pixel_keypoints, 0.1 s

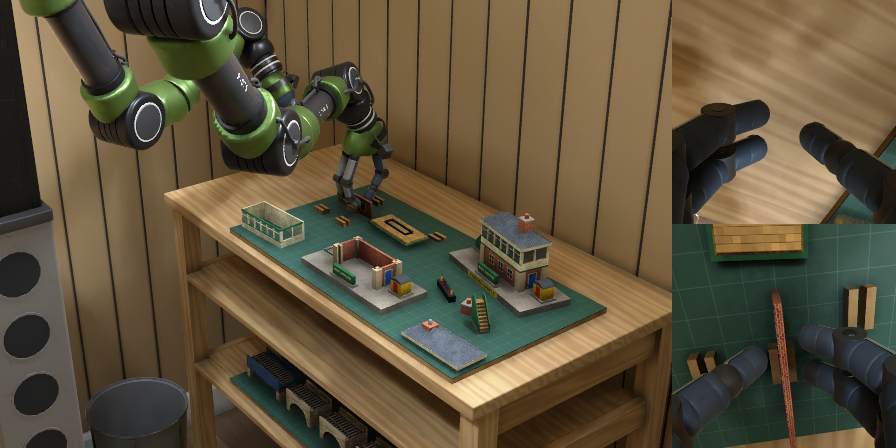R 47 -53 1979, -6 92 39, -81 18 -56, 19, tips 0 -19 145, 12 17 147, -12 18 147. L -120 -158 2095, 2 90 44, 83 23 -51, 18, tips 0 18 145, 12 -17 147, -12 -17 147. Base. Camera 862, -1 -90 -44

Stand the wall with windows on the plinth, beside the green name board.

R528367500529456499517459501t500504501i500495500m500494500 L437297500446384501433379499t500499500i500500500m500500500 B500500500
